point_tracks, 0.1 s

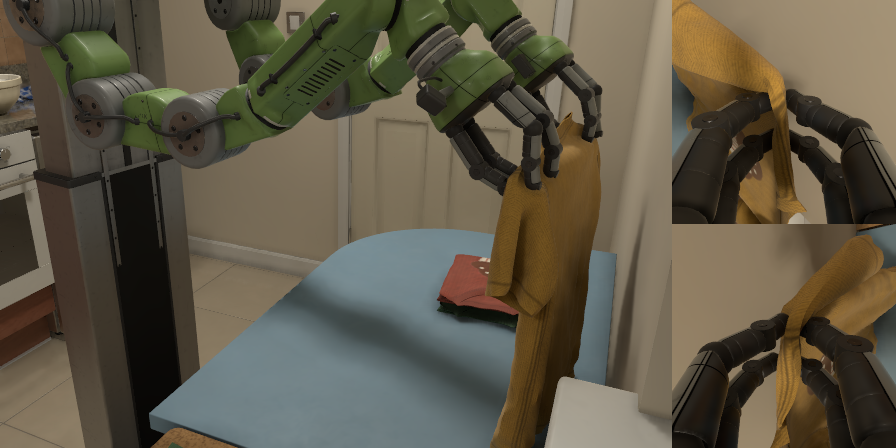R 208 -51 641, 62 79 -6, -59 51 62, 0, tips 20 -1 145, 18 9 149, -18 6 148, -18 -10 148. L 340 -124 831, 56 82 -14, 60 -52 -61, 0, tips 19 5 148, 18 -10 148, -18 -8 148, -18 4 147. Base. Camera 574, 0 -93 -36
0: (461.5, 85.7, 0.649)
1: (541.0, 168.5, 0.635)
2: (525.8, 179.3, 0.648)
3: (0.020, -0.001, 0.145)
4: (0.018, 0.009, 0.149)
5: (-0.018, 0.006, 0.148)
6: (-0.018, -0.010, 0.148)
10: (531.9, 62.9, 0.848)
11: (591.4, 127.3, 0.825)
12: (578.9, 136.2, 0.837)
13: (0.019, 0.005, 0.148)
14: (0.018, -0.010, 0.148)
15: (-0.018, -0.008, 0.148)
16: (-0.018, 0.004, 0.147)
base: (0.000, 0.000, 0.000)

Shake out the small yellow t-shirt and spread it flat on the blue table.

0: (437.3, 96.9, 0.668)
1: (512.2, 178.9, 0.656)
2: (497.8, 188.8, 0.669)
3: (0.019, 0.024, 0.129)
4: (0.018, -0.035, 0.118)
5: (-0.018, -0.035, 0.118)
6: (-0.018, 0.032, 0.119)
10: (511.0, 72.3, 0.869)
11: (567.6, 136.1, 0.847)
12: (555.7, 144.5, 0.859)
13: (0.018, -0.024, 0.129)
14: (0.018, 0.032, 0.119)
15: (-0.018, 0.033, 0.119)
16: (-0.018, -0.035, 0.118)
